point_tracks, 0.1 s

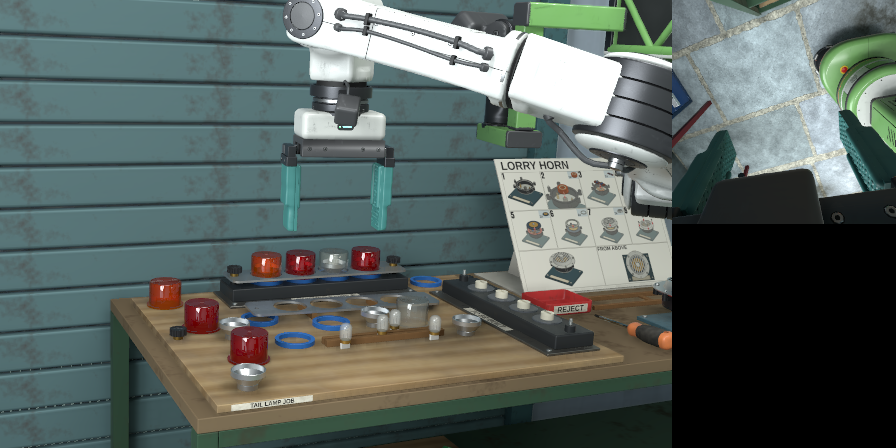R -1 -6 1079, -5 98 20, 96 -1 26, 94. Base. Camera 511, 5 -98 -20
0: (339.1, 112.3, 1.055)
1: (285.4, 217.7, 1.064)
2: (381.6, 217.1, 1.094)
base: (0.000, 0.000, 0.000)

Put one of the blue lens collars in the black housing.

0: (339.1, 112.5, 1.055)
1: (285.4, 217.9, 1.064)
2: (381.5, 217.3, 1.094)
base: (0.040, 0.039, 0.049)
